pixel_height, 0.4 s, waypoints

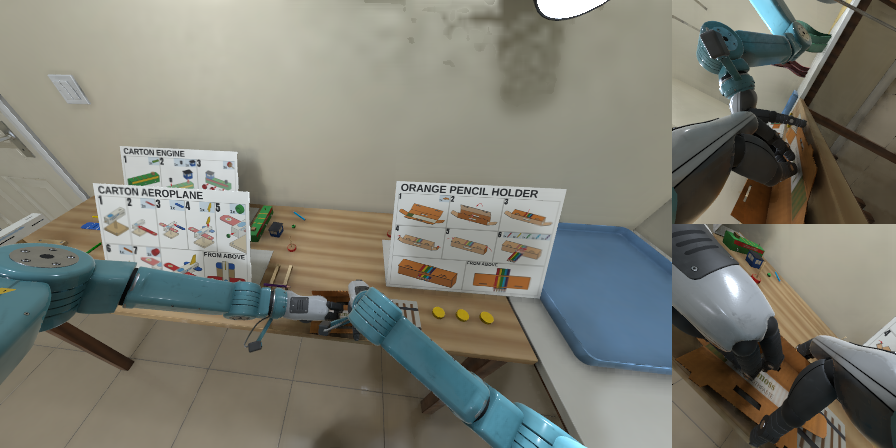R 50 550 284, 0 100 0, 1 0 100, 96, tips 15 -11 123, 21 106 124, 4 105 125. L -9 550 275, 50 82 28, -87 48 14, 2, tips 15 -39 124, 21 -56 125, 4 -56 125. Base. Head 3 41. Camera 569, 0 66 75, 100 0 0

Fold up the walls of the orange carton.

R354313018503500500500t500499500i500497501m500501500 L331316015500500501511t502511503i500501499m499500500 B500500500
